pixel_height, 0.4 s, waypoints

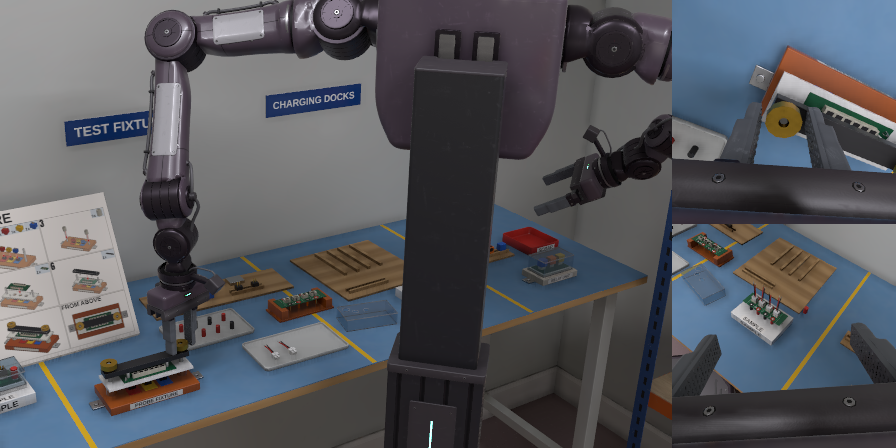R 449 642 1752, -76 52 39, 32 -22 92, 110. L -267 840 1454, 0 100 0, -61 0 -80, 37. Base. Camera 922, 1 38 93, 100 -2 0

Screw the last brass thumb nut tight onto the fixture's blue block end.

R544193280500500500500 L179341083500508500483 B500500500
